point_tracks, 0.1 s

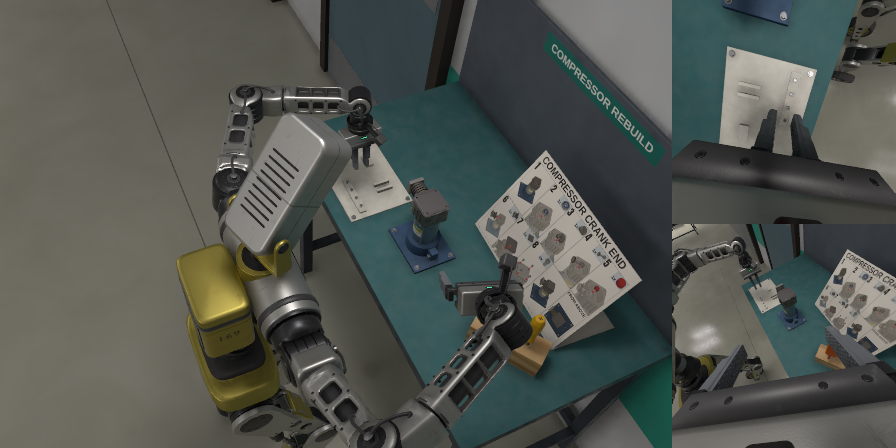R 267 102 1282, -7 -31 95, 100 -4 7, 110. L 69 -171 1855, 4 70 72, -91 32 -26, 21. Base. Camera 2343, 3 -59 -81
0: (491.3, 302.2, 1.168)
1: (439.7, 277.4, 1.278)
2: (505.8, 274.4, 1.286)
10: (359.0, 127.7, 1.769)
11: (353.1, 164.2, 1.850)
12: (366.2, 159.8, 1.861)
base: (0.000, 0.000, 0.000)

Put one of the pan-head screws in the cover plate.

0: (491.1, 302.2, 1.168)
1: (439.5, 277.4, 1.278)
2: (505.6, 274.3, 1.286)
10: (352.0, 134.7, 1.805)
11: (344.7, 167.4, 1.894)
12: (357.6, 163.1, 1.904)
